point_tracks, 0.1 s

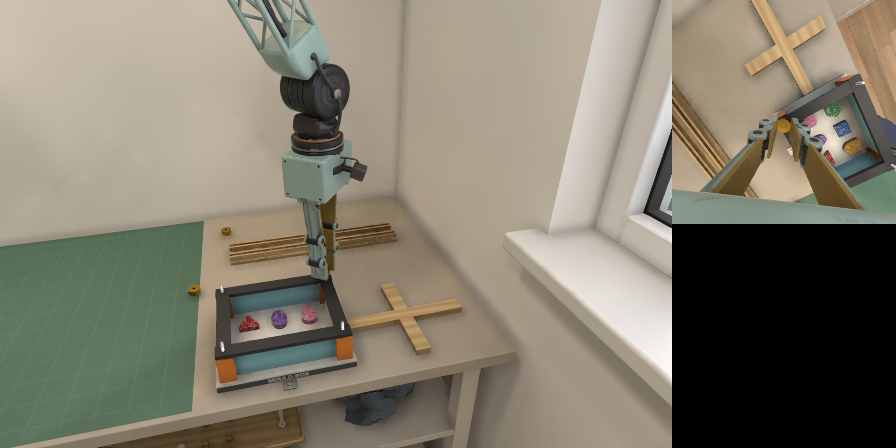R -25 77 890, 3 87 49, -42 45 -79, 24. Base. Camera 1404, -3 -87 -48
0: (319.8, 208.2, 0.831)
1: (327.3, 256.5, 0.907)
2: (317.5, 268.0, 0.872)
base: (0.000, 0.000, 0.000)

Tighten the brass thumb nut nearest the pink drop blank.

0: (319.6, 208.0, 0.832)
1: (325.9, 259.8, 0.897)
2: (318.6, 264.0, 0.884)
